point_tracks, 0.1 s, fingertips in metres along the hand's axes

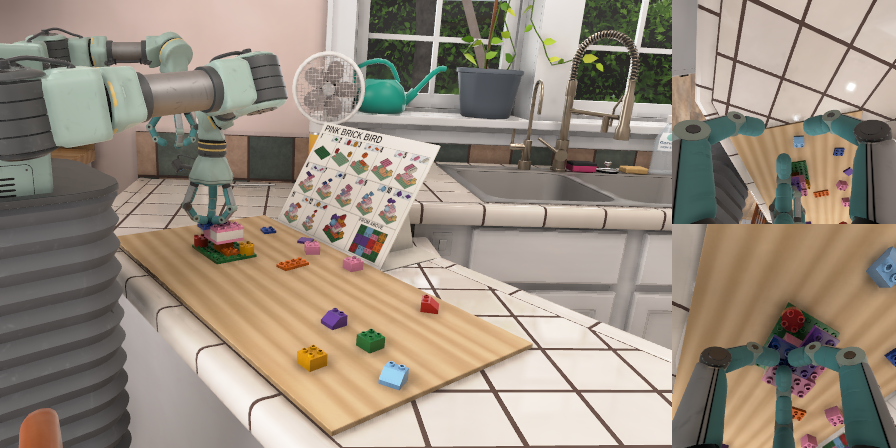R -275 -3 1249, -8 96 26, 80 -9 60, 11, tips 0 -14 133, 12 7 133, -12 6 133. L -415 -201 1481, -5 96 28, 58 -20 79, 47, tips 0 31 133, 27 -16 132, -27 -16 133. Base. Camera 442, 5 -96 -28
0: (210.6, 167.7, 1.218)
1: (202.5, 222.4, 1.240)
2: (215.8, 221.1, 1.259)
3 thumb: (0.000, -0.014, 0.133)
4 index: (0.012, 0.007, 0.133)
5 middle: (-0.012, 0.006, 0.133)
10: (173.5, 98.5, 1.447)
11: (185.1, 144.5, 1.507)
12: (164.5, 146.9, 1.455)
13 thumb: (0.000, 0.031, 0.133)
14 index: (0.027, -0.016, 0.132)
15 middle: (-0.027, -0.016, 0.133)
base: (0.000, 0.000, 0.000)

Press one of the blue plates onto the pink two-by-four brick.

0: (210.4, 165.5, 1.216)
1: (201.4, 220.4, 1.237)
2: (216.4, 219.0, 1.258)
3 thumb: (0.000, -0.014, 0.132)
4 index: (0.014, 0.008, 0.135)
5 middle: (-0.013, 0.009, 0.134)
10: (173.4, 98.3, 1.447)
11: (185.1, 144.3, 1.507)
12: (164.3, 146.7, 1.454)
14 index: (0.026, -0.015, 0.133)
15 middle: (-0.027, -0.015, 0.133)
